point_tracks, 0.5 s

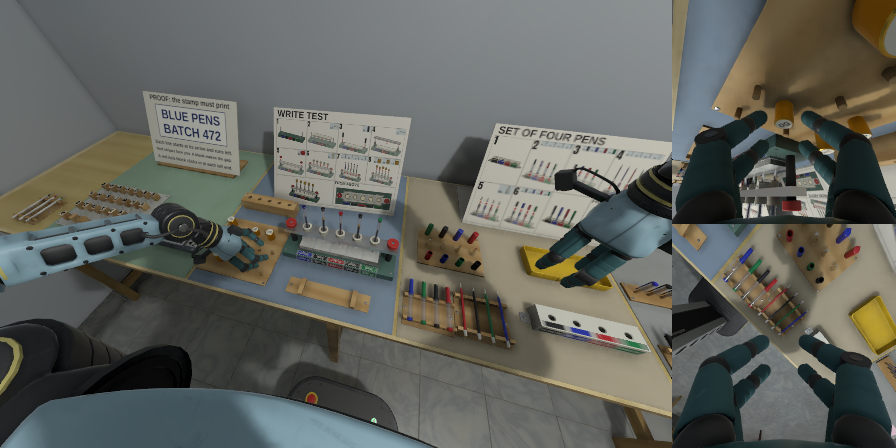R 357 62 350, 0 64 77, 82 -44 36, 30, tips 19 -23 131, 19 23 131, -19 24 131, -19 -23 131. L -220 82 622, 45 39 80, -43 -69 58, 34, tips 19 25 131, 19 -25 131, -19 -25 131, -19 25 131. Base. Head 15 50. Camera 566, 0 -64 -77
0: (645.1, 209.6, 0.258)
1: (556.1, 270.6, 0.341)
2: (570.6, 254.7, 0.359)
3: (0.019, -0.023, 0.131)
4: (0.019, 0.023, 0.131)
5: (-0.019, 0.024, 0.131)
6: (-0.019, -0.023, 0.131)
10: (218.3, 237.9, 0.526)
11: (253.8, 245.2, 0.638)
12: (258.1, 260.3, 0.606)
13: (0.019, 0.025, 0.131)
14: (0.019, -0.025, 0.131)
15: (-0.019, -0.025, 0.131)
16: (-0.019, 0.025, 0.131)
base: (0.000, 0.000, 0.000)
head: (0.263, 0.871)

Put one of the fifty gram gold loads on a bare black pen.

0: (644.8, 209.5, 0.258)
1: (555.9, 270.6, 0.341)
2: (570.5, 254.6, 0.359)
3: (0.019, -0.023, 0.132)
4: (0.019, 0.024, 0.131)
5: (-0.019, 0.023, 0.131)
10: (218.2, 237.8, 0.526)
11: (254.5, 247.7, 0.632)
12: (257.3, 257.4, 0.612)
13: (0.019, 0.015, 0.131)
14: (0.019, -0.015, 0.131)
15: (-0.019, -0.016, 0.131)
16: (-0.019, 0.016, 0.131)
head: (0.263, 0.870)
